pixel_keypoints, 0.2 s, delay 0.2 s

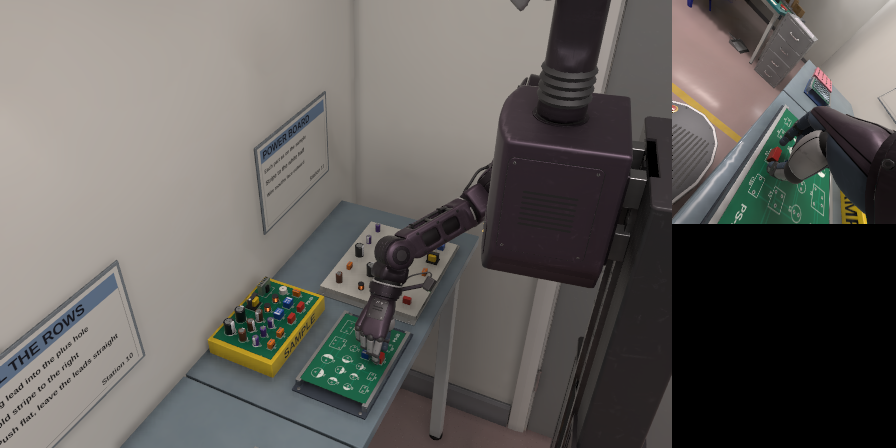R 88 255 1266, 4 82 57, -44 52 -73, 16, tips 13 19 104, 12 59 105, 5 37 61, -8 34 54, -18 33 49. Base. Camera 1792, -3 -81 -59

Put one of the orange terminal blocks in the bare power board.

R550588510553650508548665512t500500500i500499500m500500501r500500500l500500500
